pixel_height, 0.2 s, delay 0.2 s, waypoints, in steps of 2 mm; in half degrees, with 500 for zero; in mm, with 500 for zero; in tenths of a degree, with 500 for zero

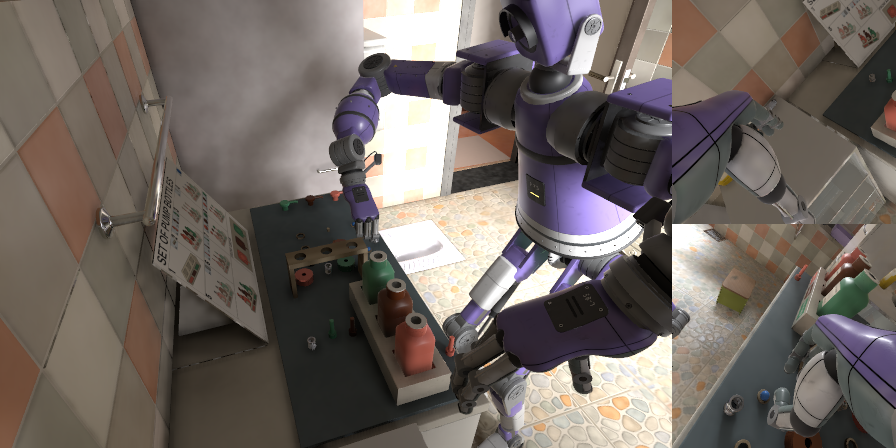R 50 621 823, 0 100 0, 28 0 -96, 10, tips 17 29 107, 18 65 108, 7 43 74, -10 40 66. L 169 373 242, 0 100 0, 100 0 -7, 96, tips 15 12 123, 21 -106 124, 4 -106 125, -13 -107 122. Base. Camera 1497, -3 57 82, 100 5 0

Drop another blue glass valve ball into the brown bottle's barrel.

R367241430500500500501t501500501i500500500m500500500r500500500 L521380562500499500500 B499500500
